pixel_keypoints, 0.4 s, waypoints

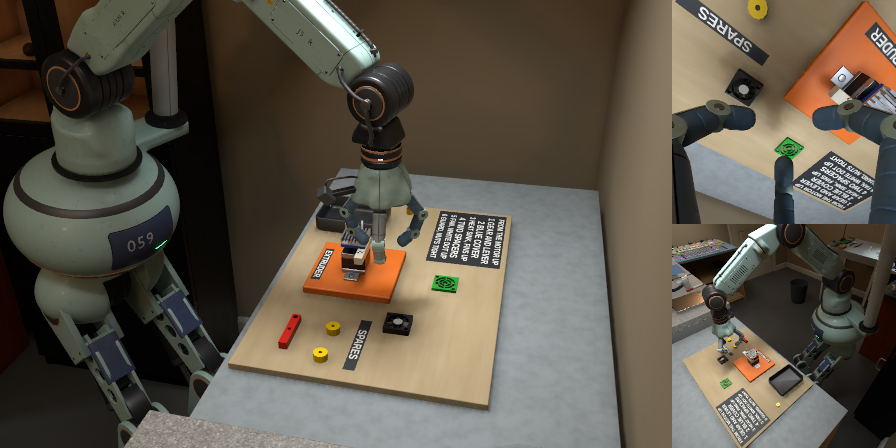R 72 39 1132, 4 87 50, 13 -50 86, 53, tips 0 -34 135, 30 17 135, -30 17 135. Base. Camera 717, -3 -87 -49

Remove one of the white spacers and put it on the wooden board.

R526379541527498537527465539t500500499i501500500m500500500 B500500500
